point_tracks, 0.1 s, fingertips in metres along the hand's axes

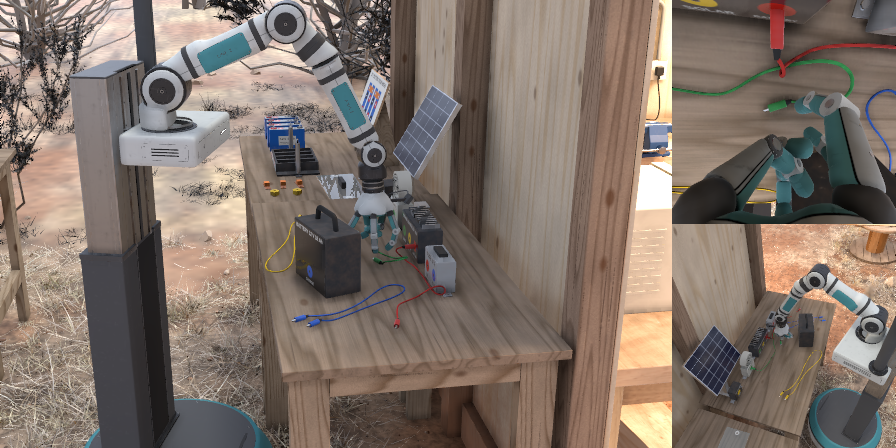R 108 56 2354, 6 97 25, -65 22 -72, 46, tips 0 32 90, 33 -11 147, 20 28 147, -16 22 108, 18 6 106. Base. Camera 897, -1 -94 -33
0: (372.7, 200.6, 2.325)
1: (382.2, 240.6, 2.378)
2: (367.1, 246.4, 2.330)
3 thumb: (0.000, 0.032, 0.090)
4 index: (0.033, -0.011, 0.147)
5 middle: (0.020, 0.028, 0.147)
6 ring: (-0.016, 0.022, 0.108)
7 little: (0.018, 0.006, 0.106)
base: (0.000, 0.000, 0.000)

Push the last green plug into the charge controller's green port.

0: (372.6, 202.4, 2.332)
1: (381.9, 242.3, 2.385)
2: (367.2, 248.0, 2.338)
3 thumb: (0.000, 0.028, 0.101)
4 index: (0.033, -0.011, 0.148)
7 little: (0.023, 0.008, 0.091)
